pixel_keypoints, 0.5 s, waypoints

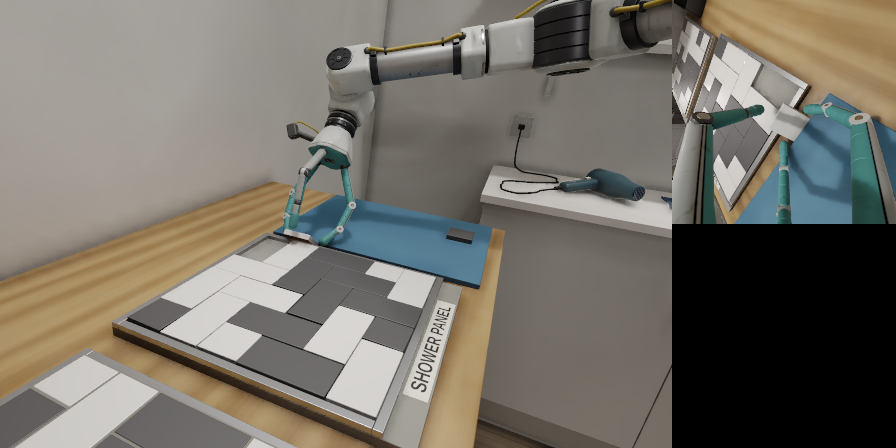R -60 12 709, -32 91 -26, 25 35 90, 69, tips 0 -41 200, 35 21 200, -35 20 200. Base. Camera 303, 8 -93 -36

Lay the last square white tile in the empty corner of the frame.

R486425498456502501471525495t500503500i497498500m503499500 B500500500
